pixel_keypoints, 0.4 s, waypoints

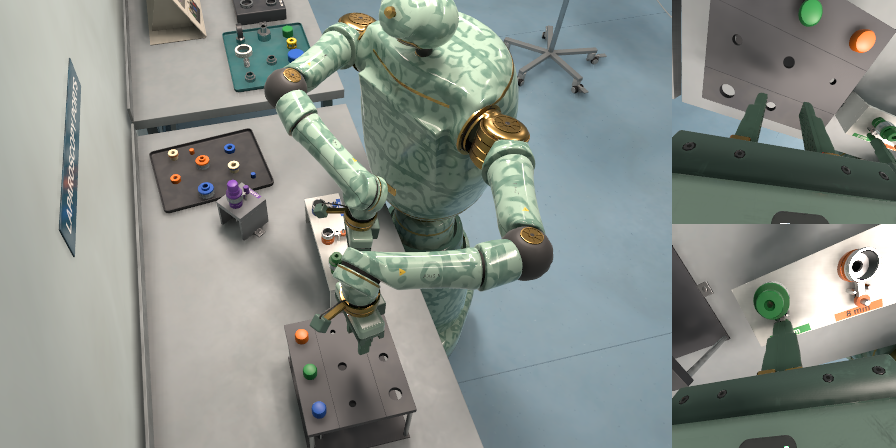R 36 73 1407, -11 66 74, -10 -75 65, 0. L 41 214 1160, 1 65 76, -39 -70 60, 40. Base. Camera 1254, 0 -65 -76

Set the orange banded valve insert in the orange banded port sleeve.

R523492498516549498515539498 L522615500 B500500500
